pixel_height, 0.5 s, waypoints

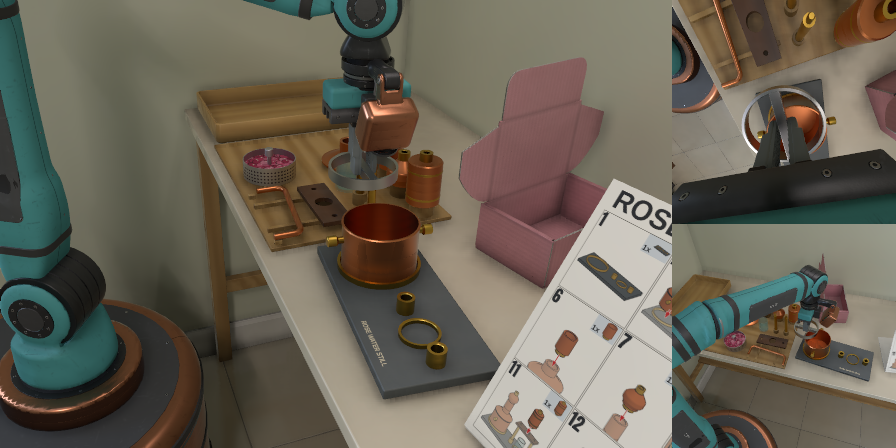R 45 374 832, 0 100 1, 96 0 27, 11. Camera 531, 1 49 87, 100 -2 0

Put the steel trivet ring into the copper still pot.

R381200123499501500489
